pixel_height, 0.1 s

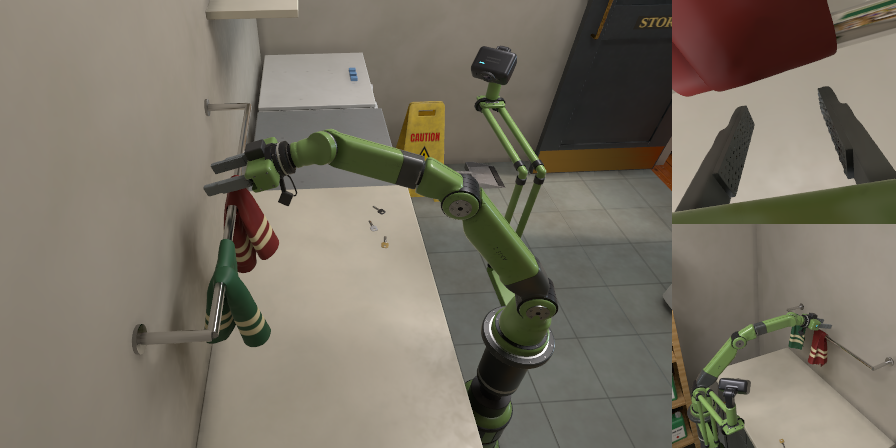R -244 541 712, -95 31 -1, 1 0 -100, 60. Camera 984, 0 68 73, 100 0 0

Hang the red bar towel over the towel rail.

R220175451500500498500
